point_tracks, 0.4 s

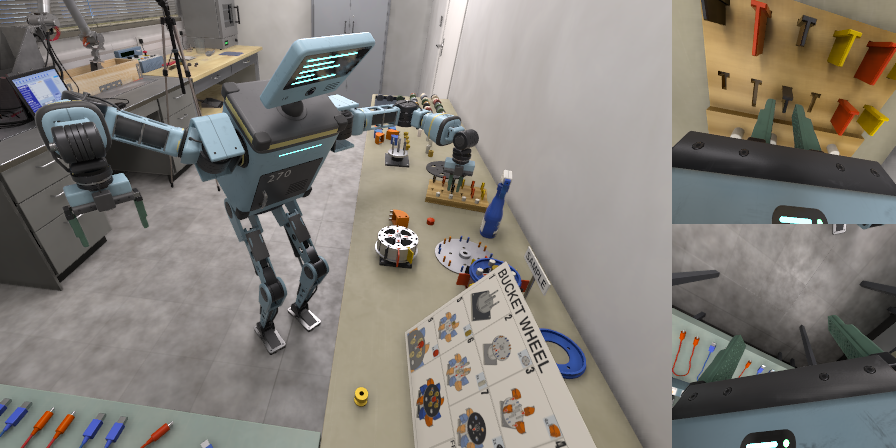R -498 15 775, -3 82 56, 77 -34 54, 110. L 485 -148 1416, -3 82 56, 95 20 -24, 24. Base. Camera 708, 3 -82 -57
0: (95.3, 182.4, 0.707)
1: (80.7, 240.3, 0.739)
2: (145.2, 220.2, 0.810)
10: (459.3, 160.2, 1.348)
11: (458.0, 188.1, 1.411)
12: (447.0, 186.2, 1.421)
base: (0.000, 0.000, 0.000)

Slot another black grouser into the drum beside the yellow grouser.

10: (459.3, 160.1, 1.348)
11: (455.0, 187.5, 1.414)
12: (450.0, 186.7, 1.419)
